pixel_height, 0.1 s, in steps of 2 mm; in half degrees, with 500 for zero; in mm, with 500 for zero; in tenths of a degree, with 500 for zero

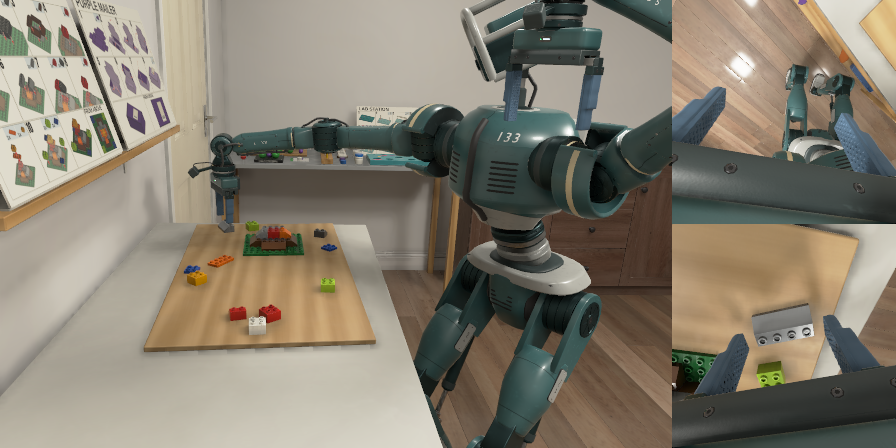R -317 453 1544, 0 100 1, -49 -1 87, 76. L 307 74 801, 0 100 0, -58 0 82, 110. Base. Camera 1310, 1 29 96, 100 -3 0

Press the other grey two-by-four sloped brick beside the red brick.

R225219421501500501498 L544116618 B500500500
